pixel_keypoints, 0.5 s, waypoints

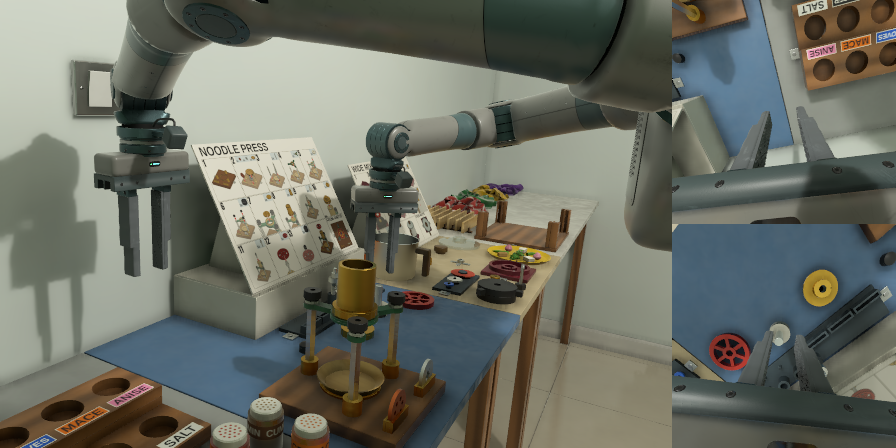R 91 88 1150, -5 97 22, -98 -1 -18, 32. L -282 59 826, -5 97 22, -56 16 -81, 38. Base. Camera 449, 5 -97 -22

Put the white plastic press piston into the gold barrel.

R547481519554564519531564519 L309439500294564500327551500 B500500500
